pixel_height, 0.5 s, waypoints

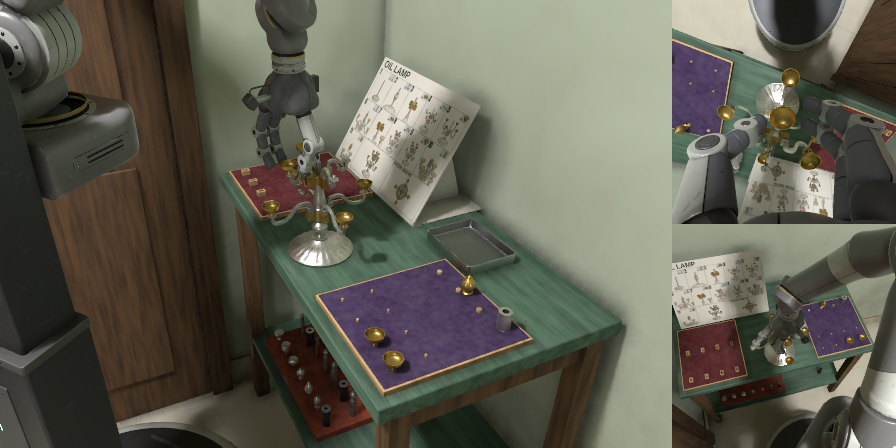R -87 490 1065, -1 100 0, -67 0 74, 46, tips 0 -36 176, 30 33 178, 0 33 178, -30 124 157. Base. Camera 712, 0 51 86, 100 1 0

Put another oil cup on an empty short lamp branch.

R291144254500503499501t500500500i500500500m500500500r500500500 B500500500
